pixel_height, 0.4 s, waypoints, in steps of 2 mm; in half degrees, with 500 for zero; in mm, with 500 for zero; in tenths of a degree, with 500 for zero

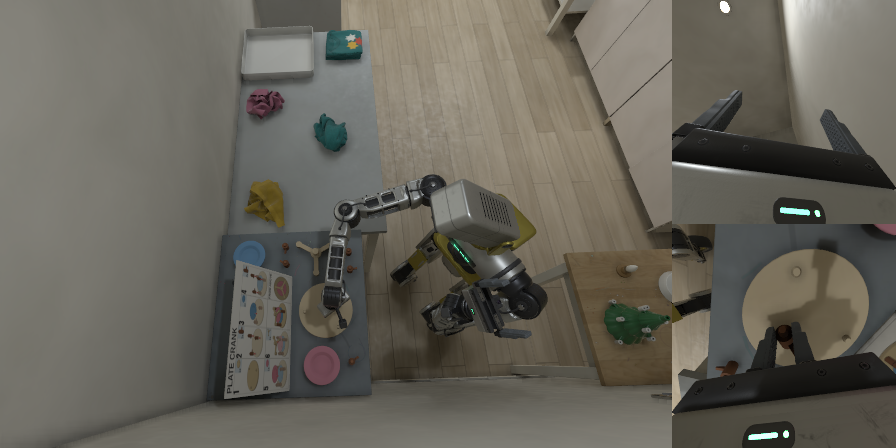R -41 1307 191, 1 100 -1, -80 0 -60, 22. L 376 793 110, 33 -93 -16, 36 28 -89, 110. Base. Camera 2233, -2 93 37, 100 3 0

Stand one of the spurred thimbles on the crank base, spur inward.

R334307463473513482478 L512307720 B500500500
